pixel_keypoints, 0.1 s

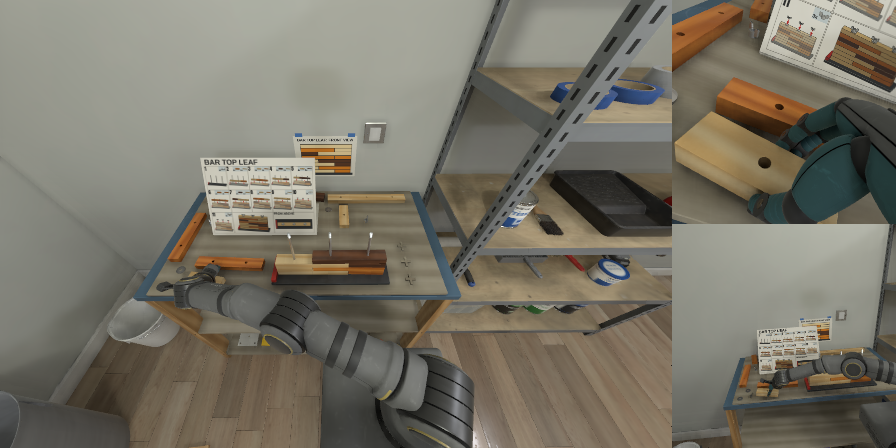R -428 190 748, -43 55 71, 19 -72 67, 35, tips 13 15 104, 18 62 105, 4 63 105. Base. Head 0 47. Camera 712, 0 -68 -73

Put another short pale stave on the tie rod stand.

R370554475365586485373570472t501515497i500489498m500494498 B500500500
